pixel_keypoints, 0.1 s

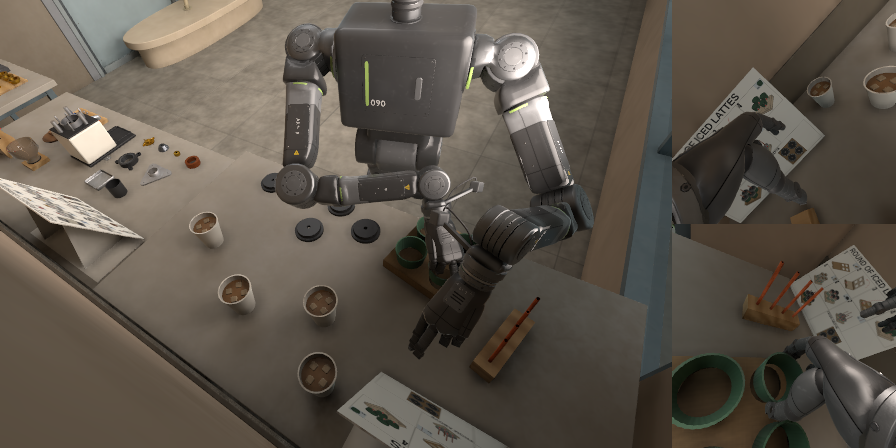R 266 105 859, 8 62 78, 23 75 -62, 72, tips 15 5 124, 24 92 125, 7 92 125, -10 40 64, -22 39 59. L 184 189 646, 8 62 78, 72 -58 38, 96, tips 15 9 124, 24 -103 125, 6 -103 126, -10 -41 66, -21 -39 59. Base. Camera 847, -9 -62 -78

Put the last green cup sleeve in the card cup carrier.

R614526520599548514613589521t500501500i500500500m500499500l500500500 L609607500617621500578685500t500500500i500500500m500500500r500500500l500500499 B500500500
